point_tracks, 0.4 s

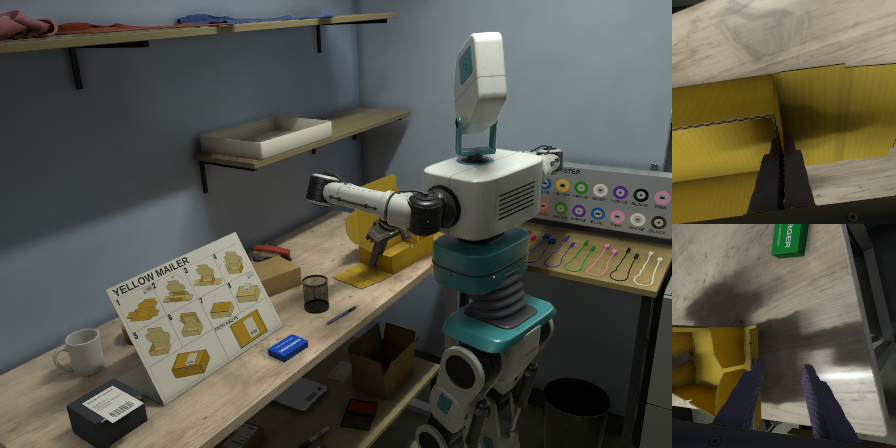R 386 -17 2221, -48 88 0, 72 39 58, 45. L 130 128 1999, -22 75 63, -71 32 -63, 3. Base. Camera 850, -5 -94 -35
0: (451.7, 190.6, 2.221)
1: (431.3, 215.0, 2.202)
2: (441.9, 221.7, 2.240)
10: (382.7, 234.8, 1.924)
11: (370.9, 261.7, 1.992)
12: (375.3, 259.4, 2.006)
base: (0.000, 0.000, 0.000)

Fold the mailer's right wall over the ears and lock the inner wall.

0: (439.8, 185.3, 2.183)
1: (422.6, 212.0, 2.155)
2: (432.4, 217.6, 2.200)
10: (383.3, 236.3, 1.929)
11: (371.2, 263.4, 1.995)
12: (375.2, 261.4, 2.008)
